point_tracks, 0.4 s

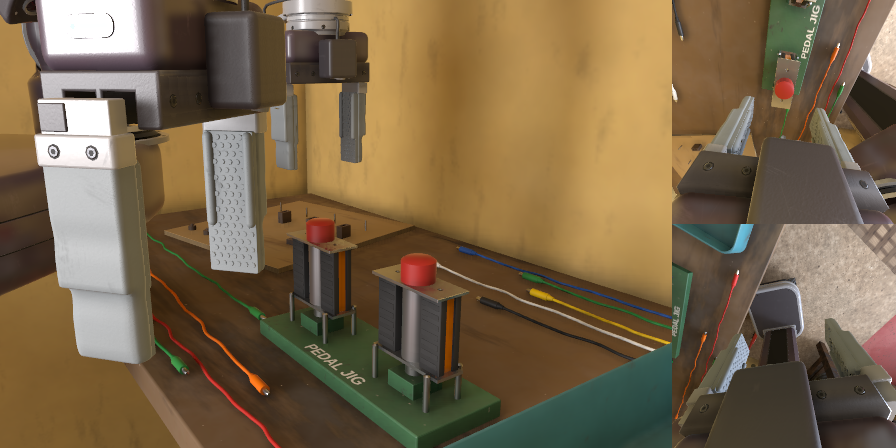R -68 26 271, 1 97 25, -29 24 -93, 94. L -17 -74 629, 1 97 25, -83 15 -54, 70. Base. Camera 304, -1 -97 -25
0: (164.9, 0.2, 0.241)
1: (239.9, 244.7, 0.324)
2: (105.2, 330.8, 0.218)
10: (317.1, 34.1, 0.599)
11: (281.7, 156.5, 0.605)
12: (353.6, 149.3, 0.653)
base: (0.000, 0.000, 0.000)

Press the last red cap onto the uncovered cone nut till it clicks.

done
